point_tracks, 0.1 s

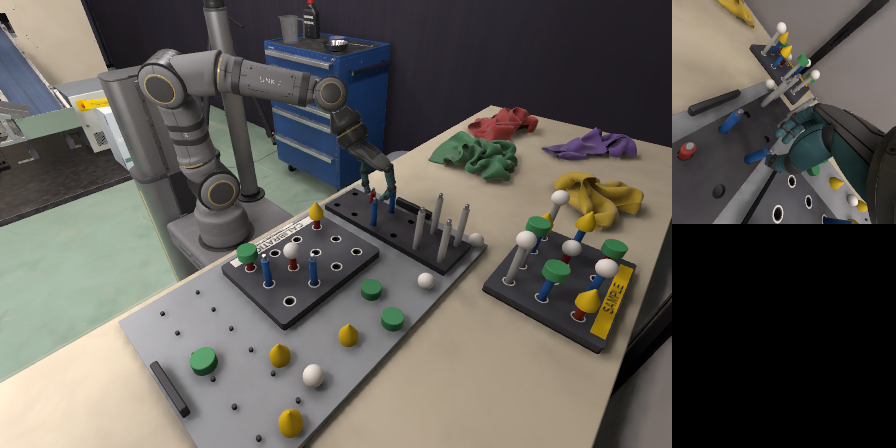R 86 -69 741, 1 79 61, 81 35 -47, 27, tips 13 20 105, 20 59 106, 5 59 105. Base. Camera 514, -1 -79 -61
0: (378.3, 138.1, 0.667)
1: (365.5, 187.5, 0.752)
2: (384.4, 194.0, 0.730)
3: (0.013, 0.020, 0.105)
4: (0.020, 0.059, 0.106)
5: (0.005, 0.059, 0.105)
base: (0.000, 0.000, 0.000)

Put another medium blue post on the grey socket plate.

0: (377.8, 148.6, 0.679)
1: (365.6, 196.0, 0.763)
2: (382.8, 202.3, 0.743)
3: (0.013, 0.022, 0.105)
4: (0.020, 0.057, 0.106)
5: (0.005, 0.057, 0.105)
